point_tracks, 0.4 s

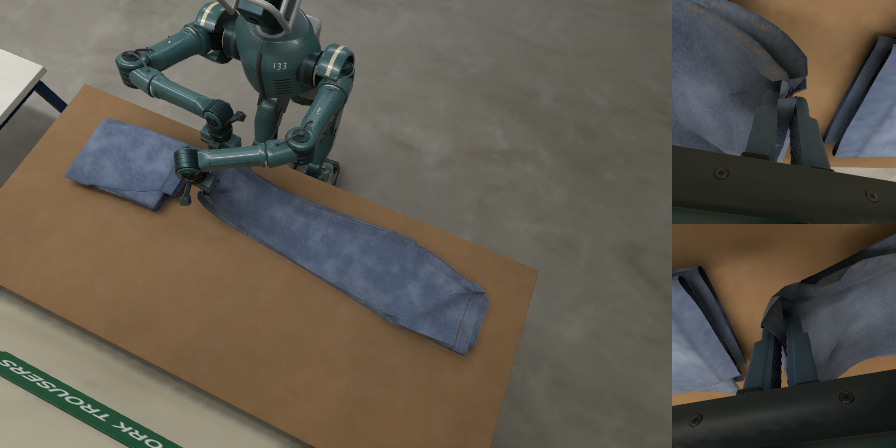R -366 -216 1183, -23 40 89, 89 45 3, 7. L -412 -116 1150, -13 21 97, -90 -44 -3, 12. Base. Camera 1181, 0 -32 -95
0: (219.7, 133.2, 1.077)
1: (217.9, 154.4, 1.183)
2: (225.4, 158.1, 1.183)
10: (194.5, 173.2, 1.034)
11: (199.1, 183.9, 1.150)
12: (208.3, 188.4, 1.151)
base: (0.000, 0.000, 0.000)

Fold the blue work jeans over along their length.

0: (222.1, 133.1, 1.067)
1: (218.8, 153.7, 1.173)
2: (226.1, 157.5, 1.174)
10: (196.5, 173.1, 1.024)
11: (200.5, 183.6, 1.139)
12: (208.1, 187.4, 1.141)
